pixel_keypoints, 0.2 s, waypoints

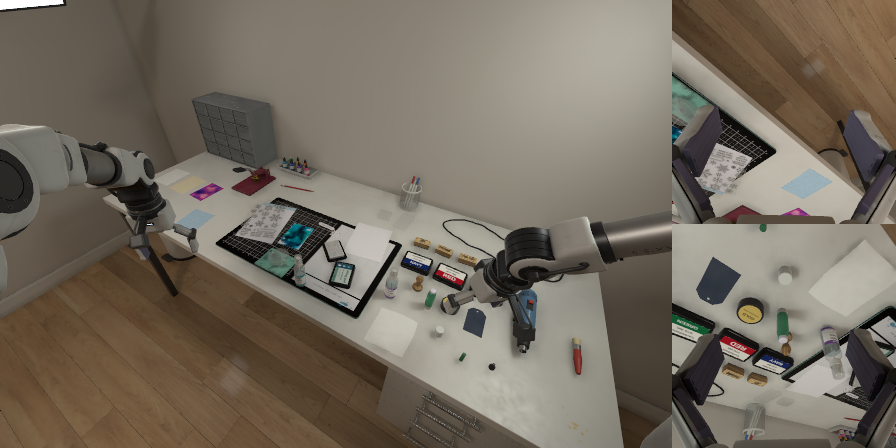R 295 180 614, -6 61 79, -98 9 -15, 96. L -388 69 659, 0 77 64, -97 15 -18, 96. Camera 1476, 0 -77 -64

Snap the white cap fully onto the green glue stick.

R649597534642620539596627536 L315482500309548500362536500
